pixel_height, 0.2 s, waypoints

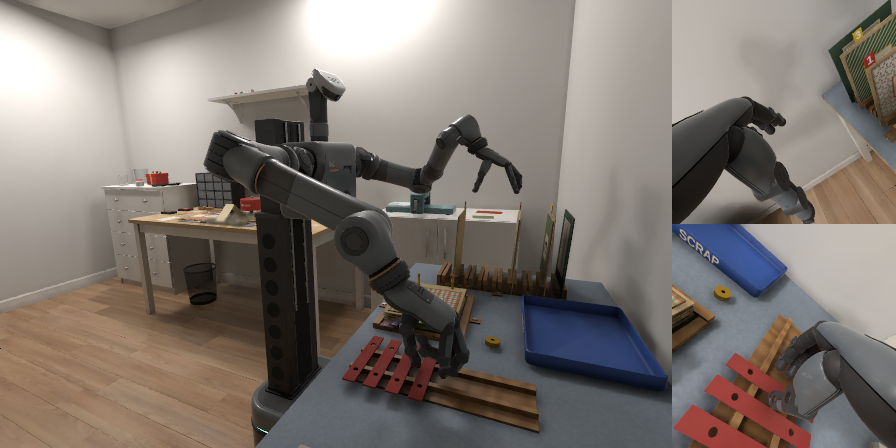R 136 315 485, -1 100 1, 90 1 -43, 26, tips 17 25 123, 25 68 125, 6 68 124, -13 41 66. L 503 116 1097, 0 100 0, -89 0 46, 96, tips 17 13 122, 29 -106 123, 6 -107 125, -18 -107 121. Base. Camera 348, -1 19 98, 100 3 0

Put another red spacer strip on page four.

R433365027500500500501t500500500i501500500m500500500r500500500 L495188233 B500500500
